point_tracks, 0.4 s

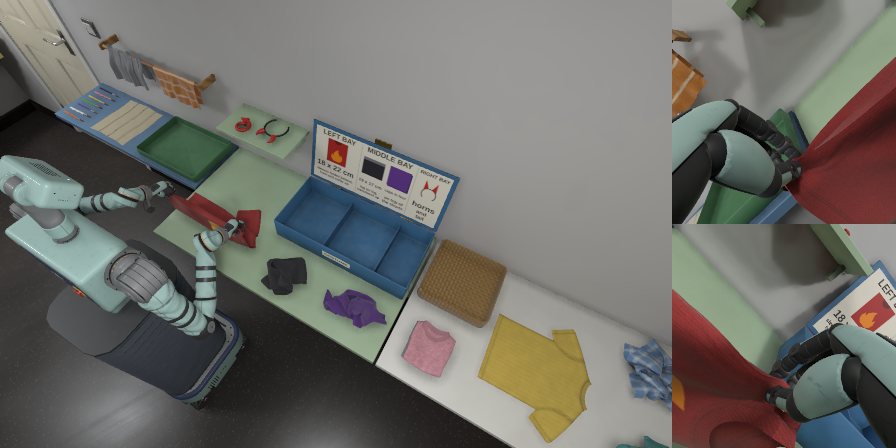R -394 27 1483, 17 28 95, 48 -86 17, 0, tips 12 36 103, 20 46 104, 2 47 105. L -713 -131 1588, 17 28 95, -48 86 -17, 0, tips 13 -38 102, 18 -49 105, 2 -46 104. Base. Camera 1385, 1 -56 -83
0: (224.2, 221.2, 1.370)
1: (236.4, 231.7, 1.481)
2: (239.0, 227.5, 1.485)
3: (0.012, 0.036, 0.103)
4: (0.020, 0.046, 0.104)
5: (0.002, 0.047, 0.105)
10: (152.9, 182.2, 1.474)
11: (169.2, 194.7, 1.586)
12: (171.8, 190.8, 1.589)
13: (0.013, -0.038, 0.102)
14: (0.018, -0.049, 0.105)
15: (0.002, -0.046, 0.104)
base: (0.000, 0.000, 0.000)

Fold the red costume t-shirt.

0: (220.0, 234.1, 1.382)
1: (232.4, 243.6, 1.494)
2: (235.0, 239.4, 1.497)
3: (0.017, 0.061, 0.088)
4: (0.016, 0.029, 0.096)
5: (0.004, 0.038, 0.100)
10: (149.5, 194.3, 1.486)
11: (165.9, 206.0, 1.598)
12: (168.5, 202.1, 1.601)
13: (0.017, -0.061, 0.089)
14: (0.017, -0.029, 0.096)
15: (0.003, -0.038, 0.100)
